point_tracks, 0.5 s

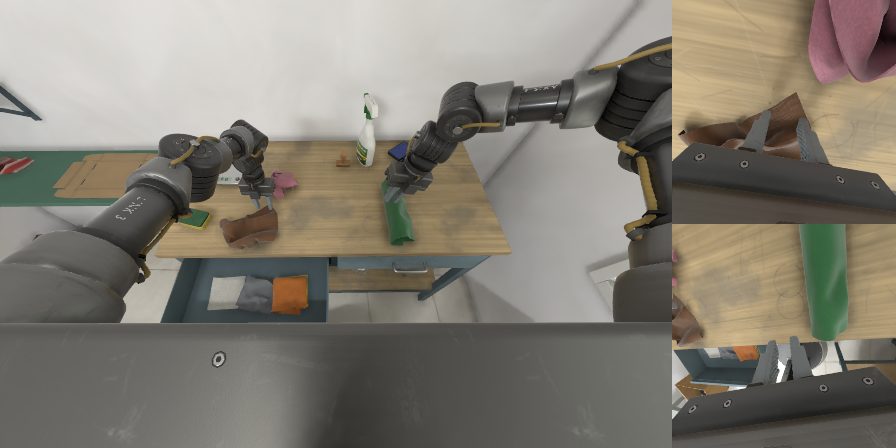R 166 -78 666, -24 48 84, 97 9 23, 18. L -272 -69 847, -1 63 78, 100 5 -3, 38. Base. Head 0 59. Camera 1572, 0 -52 -86
0: (412.5, 169.1, 0.565)
1: (385.1, 196.0, 0.662)
2: (396.7, 197.5, 0.670)
10: (254.6, 180.0, 0.754)
11: (270.8, 205.0, 0.847)
12: (255.7, 204.3, 0.848)
base: (0.000, 0.000, 0.000)
head: (-0.002, 1.028)

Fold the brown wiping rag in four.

0: (412.4, 169.1, 0.565)
1: (385.0, 196.0, 0.661)
2: (396.6, 197.5, 0.670)
10: (257.2, 184.2, 0.762)
11: (273.0, 208.1, 0.856)
12: (258.1, 206.9, 0.859)
